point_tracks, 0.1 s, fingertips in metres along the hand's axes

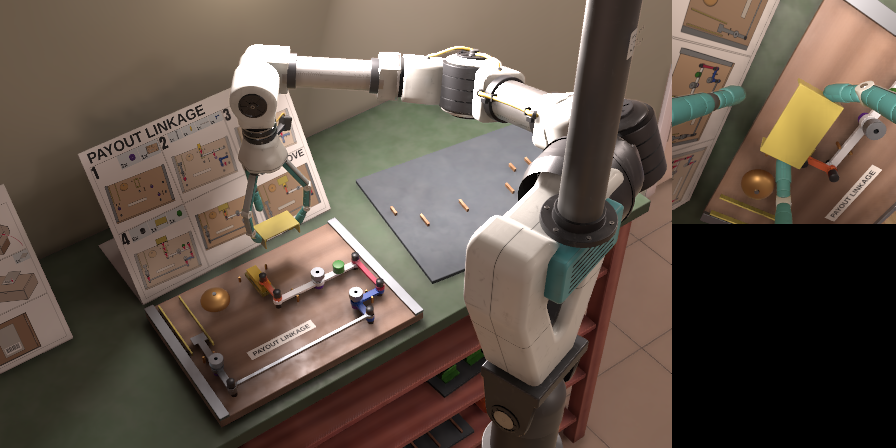R -118 -6 1862, 5 72 70, 54 57 -62, 80, tips 0 -45 199, 41 23 200, -41 23 199. Base. Camera 1395, -4 -72 -70
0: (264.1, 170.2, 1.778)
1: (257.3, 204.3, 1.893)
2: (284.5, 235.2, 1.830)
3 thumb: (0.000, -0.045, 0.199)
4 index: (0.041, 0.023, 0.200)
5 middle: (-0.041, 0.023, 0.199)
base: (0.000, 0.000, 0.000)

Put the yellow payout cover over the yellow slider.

0: (241.0, 194.1, 1.773)
1: (237.1, 229.0, 1.883)
2: (259.8, 256.2, 1.830)
3 thumb: (0.000, -0.045, 0.200)
4 index: (0.024, 0.021, 0.198)
5 middle: (-0.023, 0.020, 0.197)
